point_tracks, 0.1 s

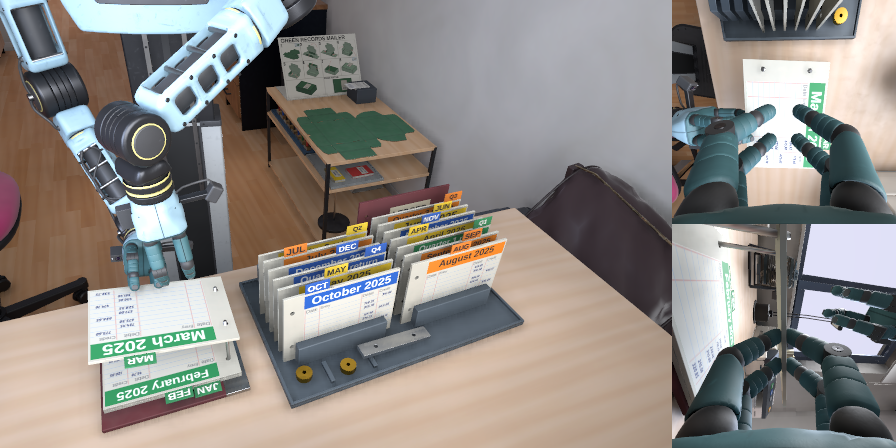R -314 104 813, 38 50 -78, 15 -87 -48, 0, tips 19 -8 130, 19 7 130, -19 7 130, -19 -8 130. L -240 64 727, 2 79 62, 40 56 -73, 16, tips 19 16 131, 19 -16 131, -19 -16 131, -19 16 131. Base. Camera 1438, 6 -81 -59
0: (140.8, 247.1, 0.907)
1: (146.0, 290.5, 0.818)
2: (145.6, 280.8, 0.808)
3: (0.019, -0.008, 0.130)
4: (0.019, 0.007, 0.130)
5: (-0.019, 0.007, 0.130)
6: (-0.019, -0.008, 0.130)
10: (153.3, 200.4, 0.652)
11: (175.5, 273.9, 0.714)
12: (171.7, 258.6, 0.740)
13: (0.019, 0.016, 0.131)
14: (0.019, -0.016, 0.131)
15: (-0.019, -0.016, 0.131)
16: (-0.019, 0.016, 0.131)
base: (0.000, 0.000, 0.000)

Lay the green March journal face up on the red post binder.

0: (140.8, 247.8, 0.908)
1: (145.9, 291.0, 0.819)
2: (145.5, 281.3, 0.810)
3: (0.019, 0.016, 0.115)
4: (0.019, -0.029, 0.102)
5: (-0.019, -0.030, 0.101)
6: (-0.019, 0.026, 0.105)
10: (152.3, 191.2, 0.644)
11: (174.8, 266.5, 0.705)
12: (170.9, 251.1, 0.732)
15: (-0.019, -0.017, 0.131)
